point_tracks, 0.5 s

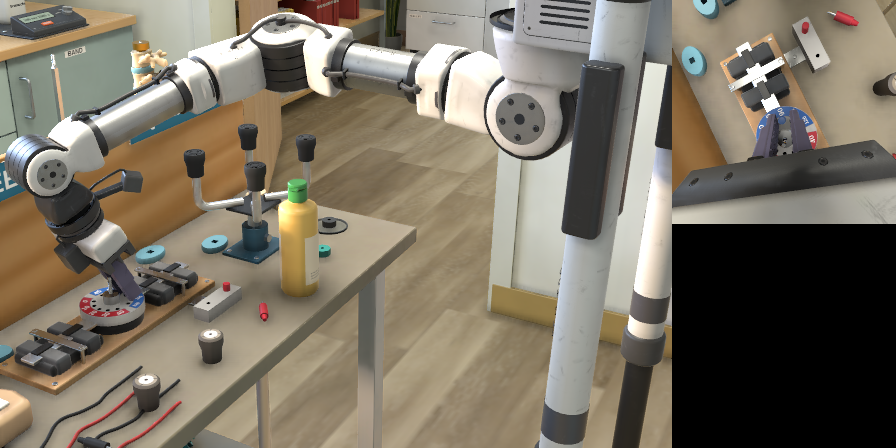R -287 85 1236, 31 70 65, 72 28 -64, 17. Base. Camera 641, -1 -91 -41
0: (81.1, 224.5, 1.158)
1: (116.8, 281.3, 1.248)
2: (132.4, 290.2, 1.224)
base: (0.000, 0.000, 0.000)

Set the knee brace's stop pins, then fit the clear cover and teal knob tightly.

0: (86.7, 204.1, 1.146)
1: (117.7, 260.1, 1.242)
2: (139.8, 270.0, 1.215)
